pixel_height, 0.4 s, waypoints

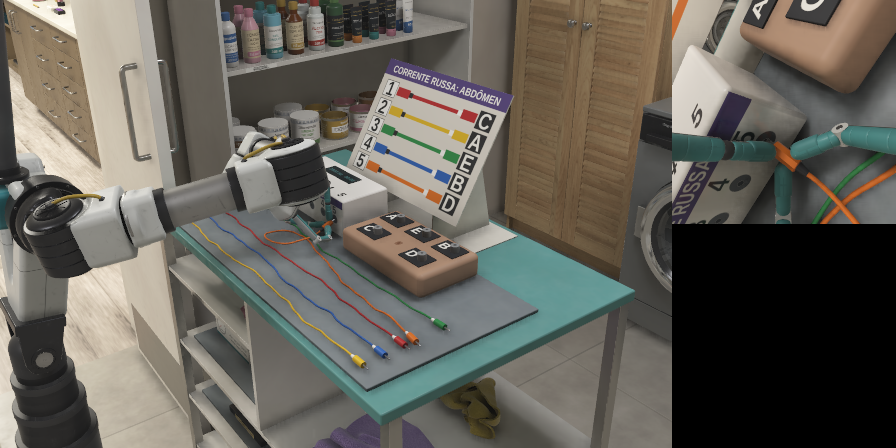R -38 807 1615, 64 64 42, -53 77 -36, 13, tips 0 -14 166, 12 6 167, -9 5 167. Base. Camera 832, -2 44 90, 100 4 0

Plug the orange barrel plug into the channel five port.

R334227024500500500488t500505497i491495495m509496494 B500500500
